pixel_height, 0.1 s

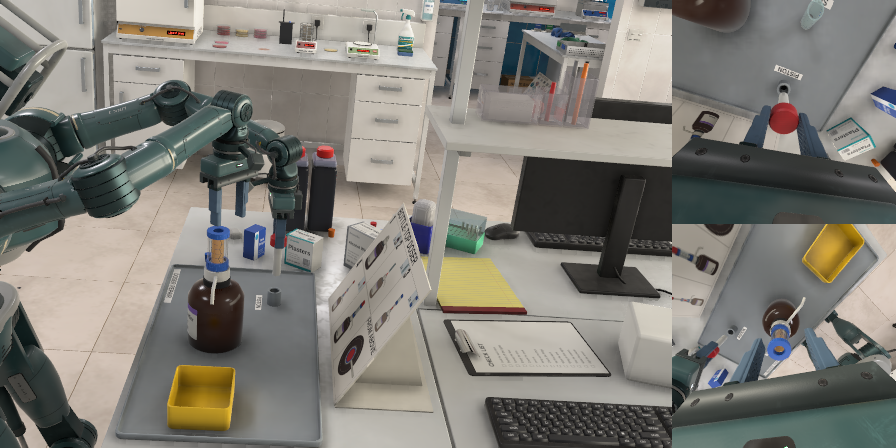R -156 578 1365, 1 100 -1, -60 0 -80, 57. L -66 718 1583, 0 100 0, -16 -1 99, 37. Base. Camera 891, 3 39 92, 100 -9 0

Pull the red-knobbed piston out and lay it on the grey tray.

R220211303500517500500 L277245154500498500497
